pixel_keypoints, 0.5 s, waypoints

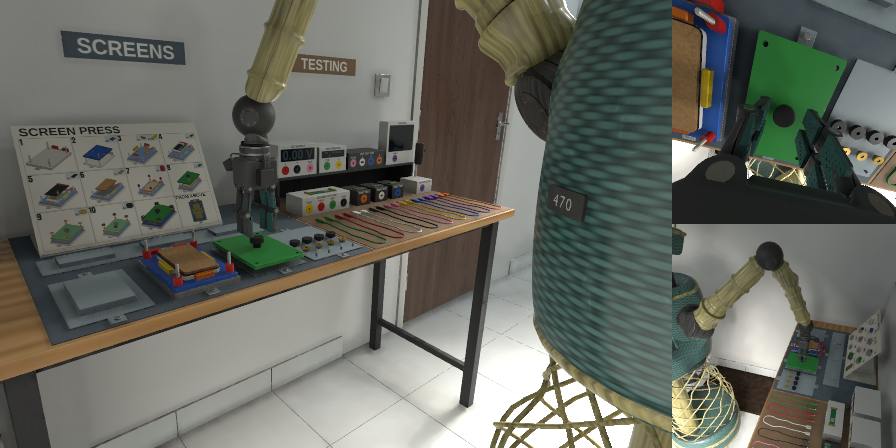R -174 2 942, -3 96 29, 75 -17 64, 44. Base. Camera 349, 3 -96 -29

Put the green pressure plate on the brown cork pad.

R419433507408516507433509506 B501500500
